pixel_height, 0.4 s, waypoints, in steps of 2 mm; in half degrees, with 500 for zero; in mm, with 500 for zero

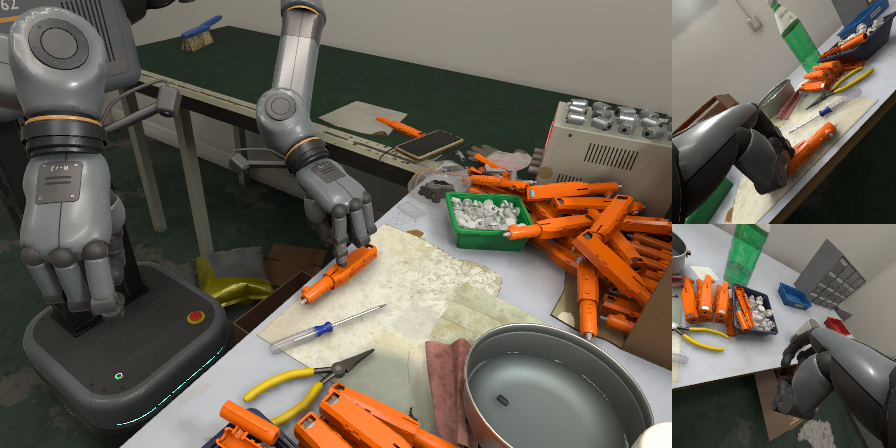R -209 312 318, 1 100 0, 18 -1 -98, 10, tips 17 28 107, 26 64 109, 6 44 75, -13 40 66. L 20 405 500, 23 94 -25, -59 34 73, 0, tips 24 -43 81, 23 -47 124, 6 -44 75, -13 -40 67. Camera 1192, 1 57 82, 100 -2 0

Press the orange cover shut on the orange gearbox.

R112296440500500500501t500500500i499500500m500500500r500500500 L343262387500500501500t500499499i500498501m500500500r500500500
